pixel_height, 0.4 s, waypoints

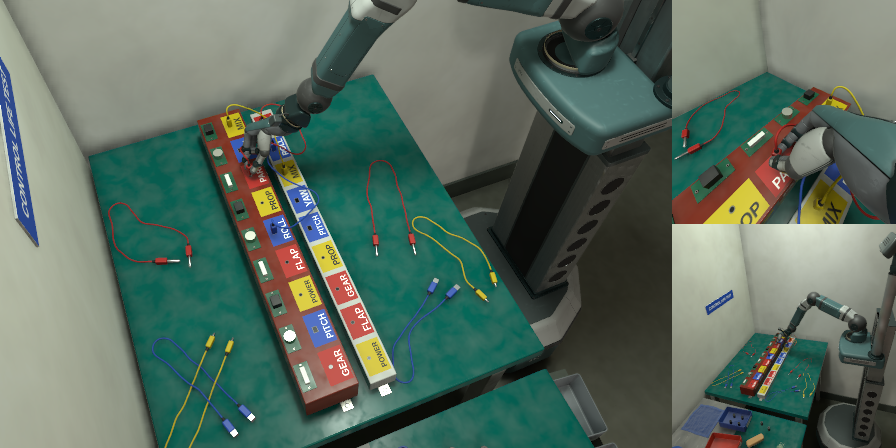R -193 1127 906, -29 77 -56, -70 23 68, 1, tips 17 36 124, 16 58 125, 7 45 63. Base. Camera 1226, 0 83 55, 100 0 0

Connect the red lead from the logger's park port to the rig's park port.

R252170084500500499499t501524490i505475489m500500500 B500500500
